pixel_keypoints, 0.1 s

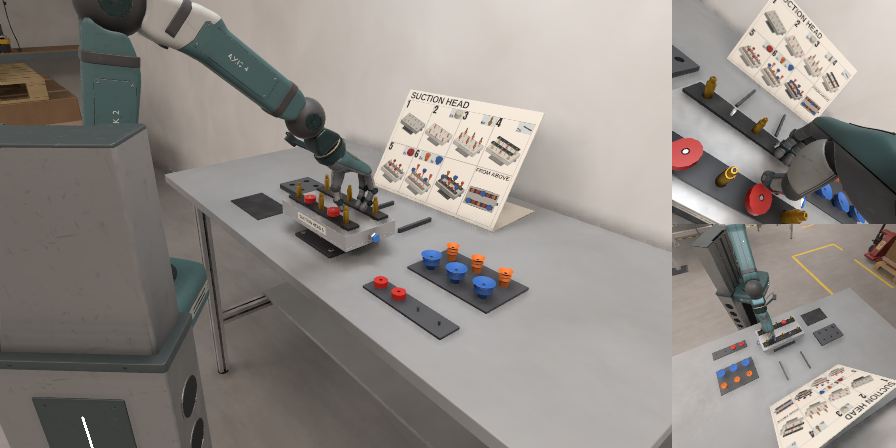R 34 -40 1037, 0 90 43, 87 -21 44, 26, tips 24 29 123, 24 69 126, 6 70 125. Base. Camera 511, -1 -90 -43

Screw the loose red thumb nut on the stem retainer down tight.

R511395486501479486521471488t493499500i500500500m500500500 B500500500
